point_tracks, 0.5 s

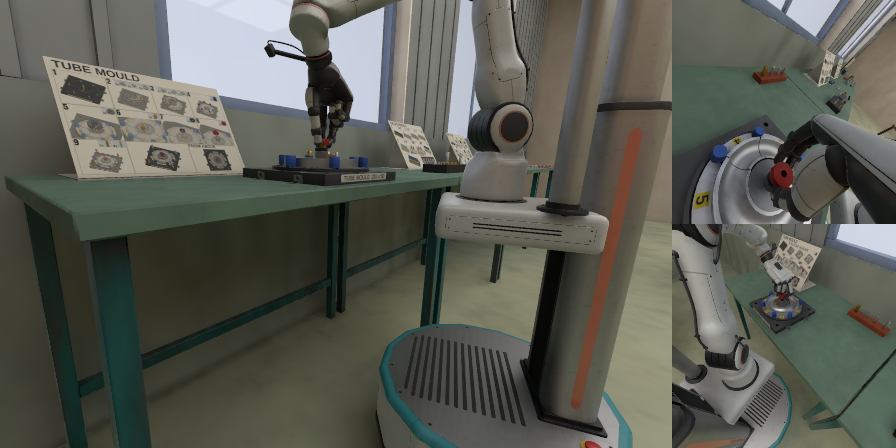R -41 -235 886, -4 97 22, 35 -19 92, 34, tips 16 36 176, 35 89 178, 9 93 178, -15 61 80, -31 59 73. Base. Camera 888, 3 -98 -21
0: (321.7, 94.0, 0.860)
1: (316.4, 138.9, 0.861)
2: (324.0, 139.9, 0.911)
3: (0.016, 0.036, 0.176)
4: (0.035, 0.089, 0.178)
5: (0.009, 0.093, 0.178)
6: (-0.015, 0.061, 0.080)
7: (-0.031, 0.059, 0.073)
base: (0.000, 0.000, 0.000)

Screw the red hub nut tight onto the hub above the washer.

0: (322.0, 93.9, 0.859)
1: (316.4, 139.0, 0.871)
2: (325.3, 139.7, 0.902)
3: (0.029, 0.070, 0.166)
4: (0.031, 0.075, 0.173)
5: (0.008, 0.078, 0.172)
6: (-0.015, 0.061, 0.079)
7: (-0.030, 0.059, 0.073)
